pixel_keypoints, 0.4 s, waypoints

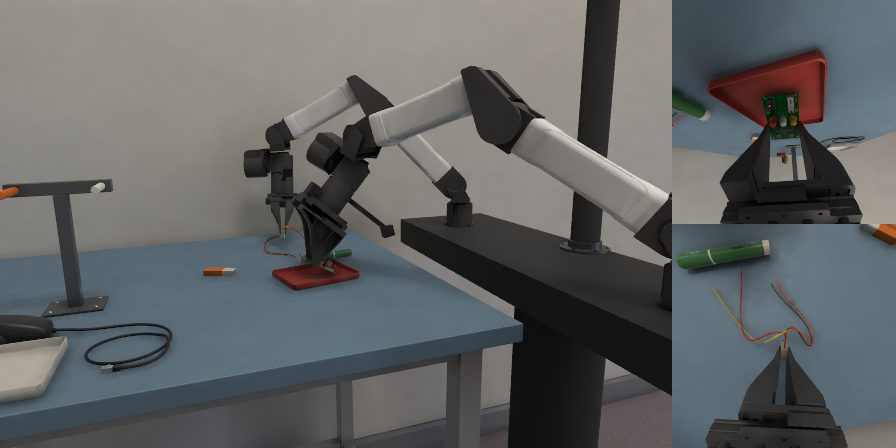R -128 14 1142, 2 99 -11, -99 1 -13, 8. L -40 64 903, -60 80 -2, 29 20 -94, 39. Camera 276, -3 -98 -19

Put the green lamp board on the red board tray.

R447445503451518503443518503 L513486498479566503472555492
